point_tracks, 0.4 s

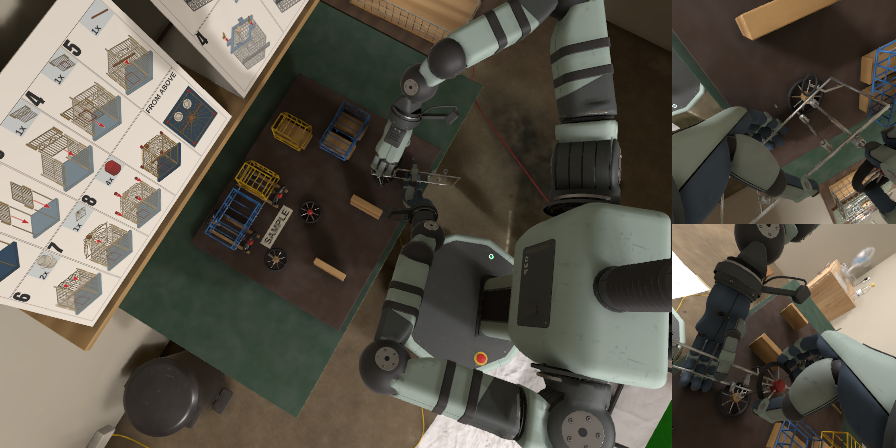R 127 -141 998, 5 20 98, -51 85 -15, 50, tips 13 5 104, 17 67 105, 4 70 105, -11 66 103. L 179 -124 1062, 2 -98 21, 2 -21 -98, 60, tips 13 -1 104, 18 -77 105, 3 -69 106, -10 -73 103. Base. Camera 1099, 0 -18 -98
0: (396.7, 139.0, 0.880)
1: (399.7, 146.7, 1.003)
2: (384.3, 172.8, 0.992)
3: (0.013, 0.005, 0.104)
4: (0.017, 0.067, 0.105)
5: (0.004, 0.070, 0.105)
6: (-0.011, 0.066, 0.103)
10: (411.4, 220.3, 1.037)
11: (413.4, 165.3, 1.024)
12: (407.4, 176.2, 1.101)
13: (0.013, -0.001, 0.104)
14: (0.018, -0.077, 0.105)
15: (0.003, -0.069, 0.106)
16: (-0.010, -0.073, 0.103)
base: (0.000, 0.000, 0.000)

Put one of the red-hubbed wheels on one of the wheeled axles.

0: (396.8, 139.4, 0.883)
1: (398.2, 149.8, 1.005)
2: (386.1, 170.2, 0.997)
3: (0.012, 0.014, 0.104)
4: (0.018, 0.062, 0.105)
5: (0.003, 0.067, 0.105)
6: (-0.011, 0.064, 0.102)
10: (411.4, 220.3, 1.037)
11: (412.8, 166.4, 1.031)
12: (407.9, 175.3, 1.094)
13: (0.013, -0.013, 0.105)
14: (0.017, -0.070, 0.106)
15: (0.004, -0.064, 0.105)
16: (-0.010, -0.071, 0.103)
